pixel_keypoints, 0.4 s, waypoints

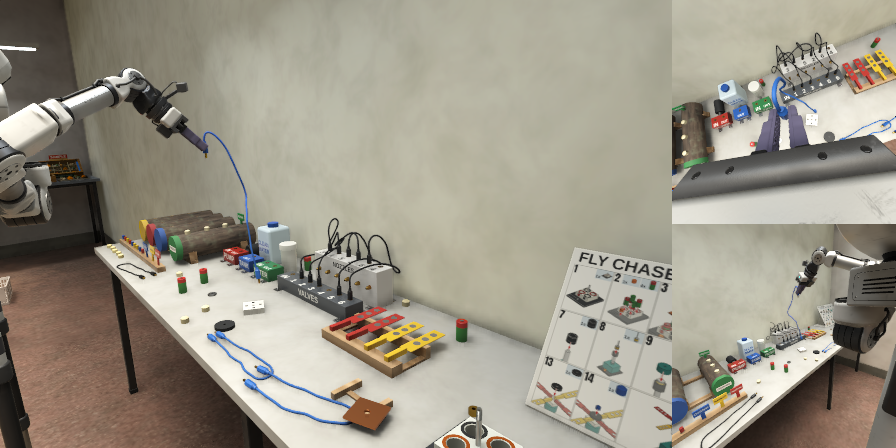R -366 -213 1184, 66 59 47, 47 17 -86, 13. Base. Camera 504, -4 -97 -22

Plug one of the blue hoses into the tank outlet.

R313340565349384547349384557 B500500500
